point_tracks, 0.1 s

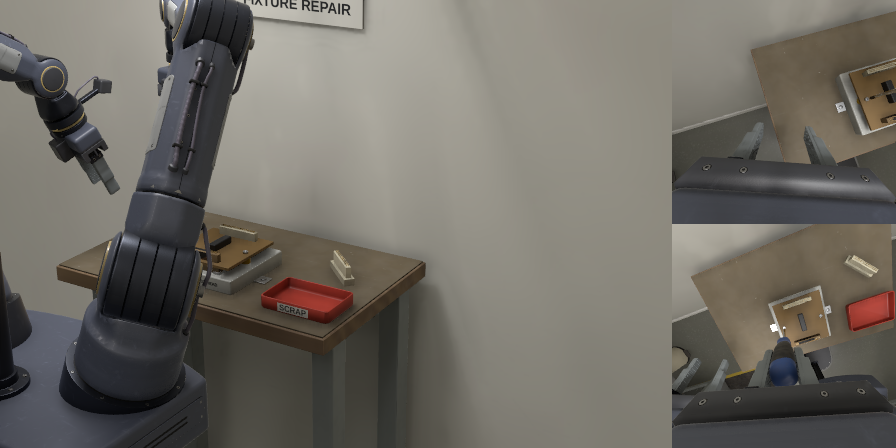R -237 -134 1846, 0 93 37, 71 26 -65, 29. L -408 -76 1962, 34 75 57, 60 30 -74, 58. Base. Camera 769, 0 -93 -37
0: (187.8, 70.5, 1.802)
1: (181.7, 138.7, 1.862)
2: (200.3, 145.0, 1.830)
10: (69.8, 125.3, 1.894)
11: (112.3, 185.9, 1.934)
12: (92.4, 174.0, 1.991)
base: (0.000, 0.000, 0.000)

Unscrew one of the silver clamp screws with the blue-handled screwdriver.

0: (188.2, 70.6, 1.801)
1: (190.2, 140.2, 1.854)
2: (192.5, 143.7, 1.836)
10: (69.7, 125.4, 1.894)
11: (112.3, 186.0, 1.934)
12: (92.4, 174.1, 1.991)
